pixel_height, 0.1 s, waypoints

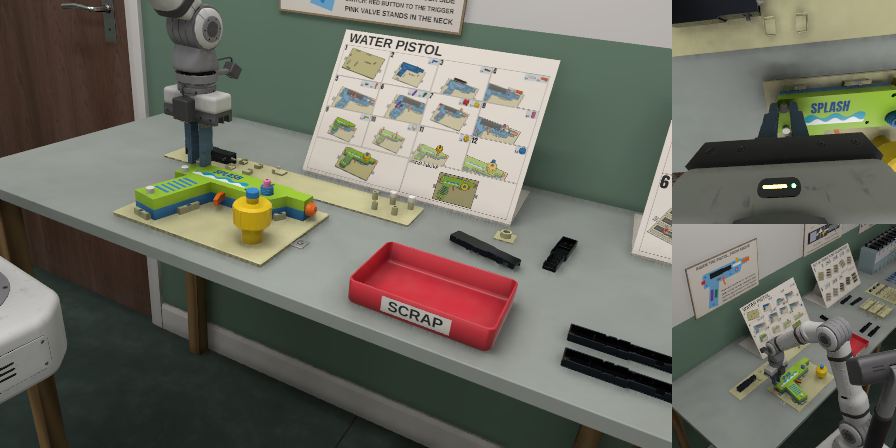R -218 347 934, 0 100 0, 88 0 -47, 16. Base. Camera 397, 3 44 90, 100 -8 0

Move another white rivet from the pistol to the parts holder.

R198157051500500499484 B500500500
